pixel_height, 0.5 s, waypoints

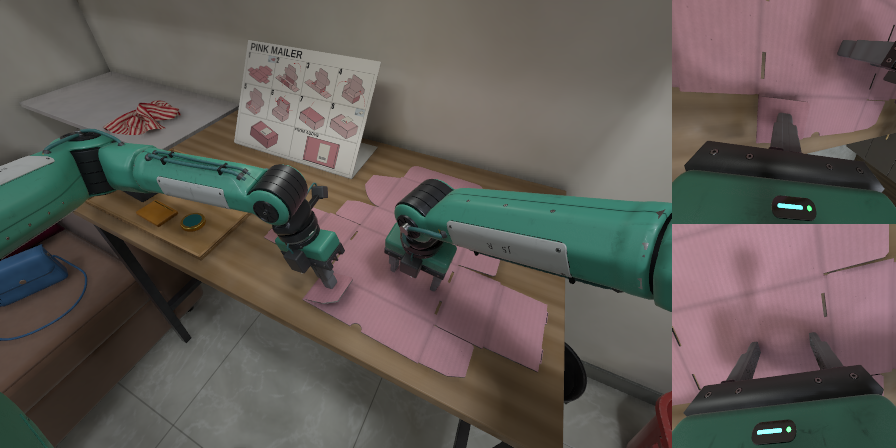R 155 506 373, 11 98 17, 84 0 -55, 73. L -13 494 350, 35 93 -9, 77 -35 -53, 0. Base. Camera 523, 0 70 71, 100 0 0

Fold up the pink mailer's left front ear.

R413277005499500500501 L329281024501500500500 B500500500
